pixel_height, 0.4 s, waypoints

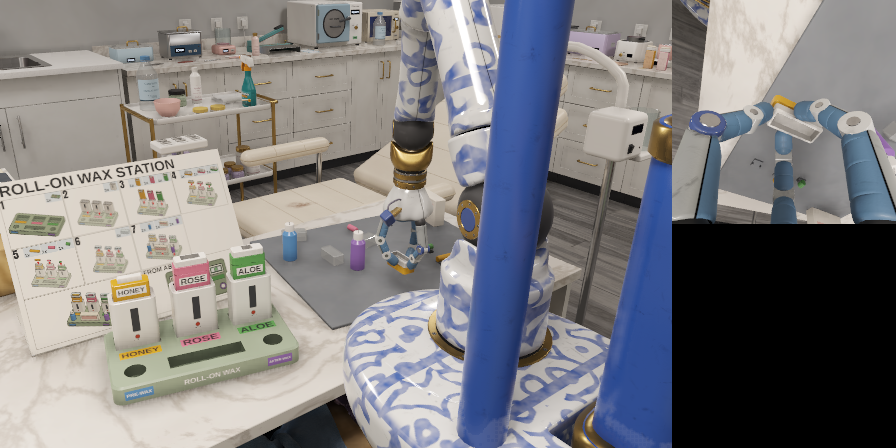R 137 517 1041, 0 100 0, -50 0 86, 23, tips 0 -20 146, 17 9 146, -17 9 146. Base. Camera 622, 0 39 92, 100 -1 0

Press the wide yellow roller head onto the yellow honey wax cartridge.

R357259151499451500485t500507497i489495495m512494494 B500500500
